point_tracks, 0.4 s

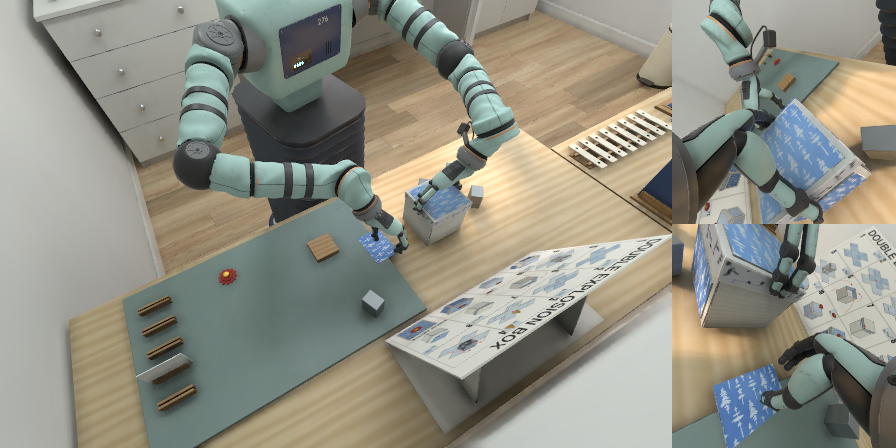R 123 44 829, 2 58 81, 88 37 -29, 42, tips 13 12 105, 18 66 105, 4 66 105. L 244 -58 829, 6 59 80, 87 -42 25, 81, tips 13 23 96, 18 -101 97, 4 -100 98. Base. Camera 740, -7 -59 -80
0: (391.7, 210.6, 0.732)
1: (374.4, 236.4, 0.838)
2: (398.4, 246.4, 0.820)
3: (0.013, 0.012, 0.105)
4: (0.018, 0.066, 0.105)
5: (0.004, 0.066, 0.105)
10: (446.9, 161.9, 0.732)
11: (453.5, 190.3, 0.841)
12: (419.8, 207.4, 0.816)
13: (0.013, 0.023, 0.096)
14: (0.018, -0.101, 0.097)
15: (0.004, -0.100, 0.098)
base: (0.000, 0.000, 0.000)

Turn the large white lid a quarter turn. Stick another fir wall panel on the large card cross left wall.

0: (396.5, 216.2, 0.722)
1: (377.5, 246.4, 0.820)
2: (400.3, 248.2, 0.817)
3: (0.013, 0.015, 0.105)
4: (0.018, 0.062, 0.105)
5: (0.004, 0.064, 0.105)
10: (446.9, 162.1, 0.732)
11: (453.5, 190.5, 0.841)
12: (419.8, 207.5, 0.817)
13: (0.012, 0.023, 0.096)
14: (0.017, -0.098, 0.098)
15: (0.003, -0.099, 0.098)
